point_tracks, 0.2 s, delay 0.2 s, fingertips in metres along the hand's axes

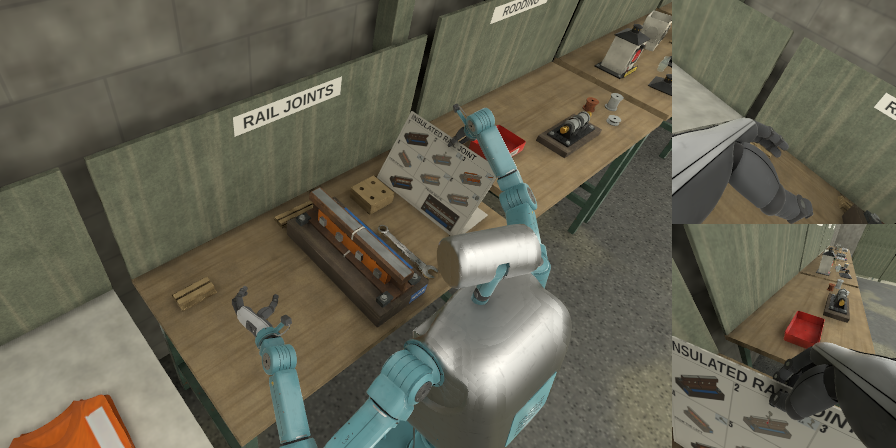R 423 -289 1765, -54 39 74, 72 -25 65, 0, tips 17 39 124, 28 52 124, 7 50 125. L -213 198 1354, 14 -52 84, 98 18 -5, 72, tips 15 -3 125, 24 -90 125, 6 -90 125. Base. Camera 1329, 8 -67 -74
0: (476.7, 125.2, 1.675)
1: (450.0, 143.6, 1.758)
2: (453.1, 142.8, 1.771)
3 thumb: (0.017, 0.039, 0.124)
4 index: (0.028, 0.052, 0.124)
5 middle: (0.007, 0.050, 0.125)
10: (245.8, 324.5, 1.253)
11: (274.7, 297.4, 1.351)
12: (242.5, 291.3, 1.356)
13 thumb: (0.015, -0.003, 0.125)
14 index: (0.024, -0.090, 0.125)
15 middle: (0.006, -0.090, 0.125)
base: (0.000, 0.000, 0.000)

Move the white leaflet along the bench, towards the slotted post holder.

0: (470.2, 125.4, 1.641)
1: (445.2, 143.7, 1.732)
2: (448.6, 142.3, 1.744)
3 thumb: (0.019, 0.072, 0.106)
4 index: (0.020, 0.037, 0.117)
5 middle: (0.004, 0.035, 0.116)
13 thumb: (0.015, -0.004, 0.125)
